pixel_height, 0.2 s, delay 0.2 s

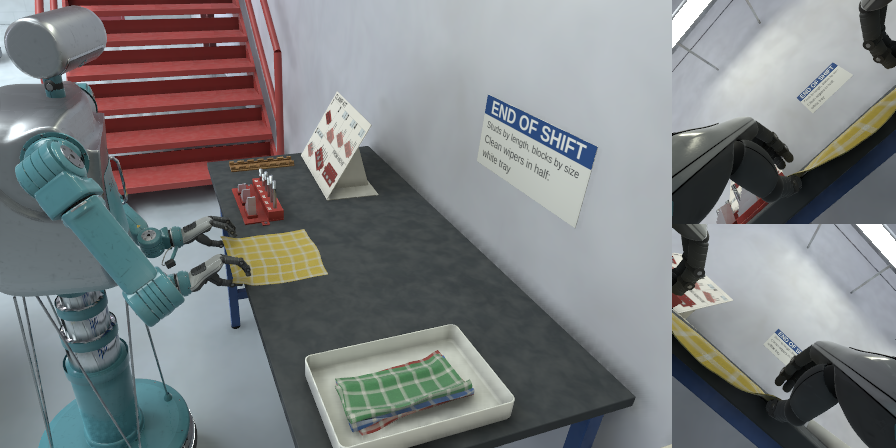R -233 813 1155, 80 53 28, 50 -85 18, 22, tips 15 28 124, 21 65 125, 4 66 125. L -300 814 1355, 80 53 29, -50 85 -17, 21, tips 15 -28 124, 21 -64 125, 4 -64 125. Base. Camera 834, 1 49 87, 100 -2 0

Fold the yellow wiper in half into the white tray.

R240277017500500500488t500505500i500492500m500492500 L228238017500500500489t500495500i500506500m500508500
